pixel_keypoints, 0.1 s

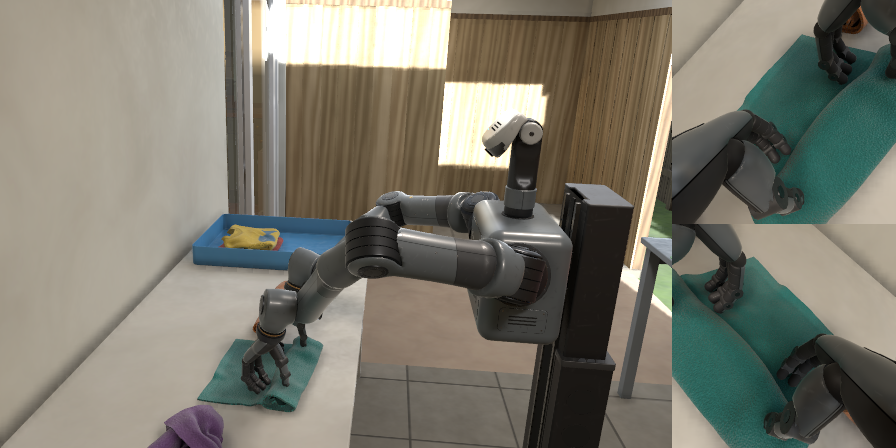R -117 318 1534, 32 92 21, -95 32 1, 44, tips 17 17 123, 26 77 125, 6 78 124, -15 77 121. L -145 369 1374, 32 92 21, 84 -18 -51, 44, tips 17 -17 124, 26 -77 125, 6 -77 124, -15 -77 121. Base. Camera 1605, 3 -95 -30

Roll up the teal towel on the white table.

R444621499466678501446687501t500503500i500496499m500496500r500496500 L426667499447735506433735496t501476495i499513498m500506499r500504500 B500500500
